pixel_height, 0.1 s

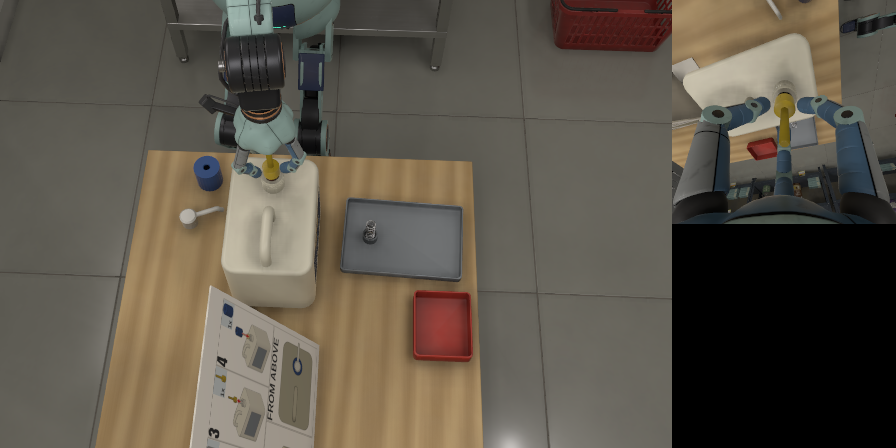R -112 1073 650, -1 100 1, 77 0 64, 36, tips 0 -26 147, 22 13 146, -22 13 146. Camera 1310, 0 89 45, 100 1 0

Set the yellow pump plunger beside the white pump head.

R269166220500500500498t500501500i501500500m500499500
